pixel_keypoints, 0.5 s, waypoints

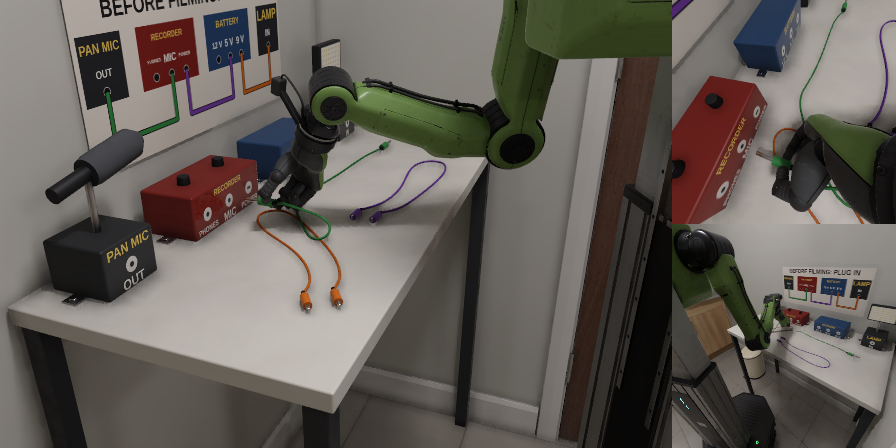R -113 -26 1000, -64 77 3, 27 20 94, 3, tips 19 33 106, 18 58 108, 6 45 63, -10 42 57. Base. Camera 419, -2 -91 -41

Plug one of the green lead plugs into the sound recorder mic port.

R477391500428473503432476498t500503499i500496498m500500500r500500500 B500500500
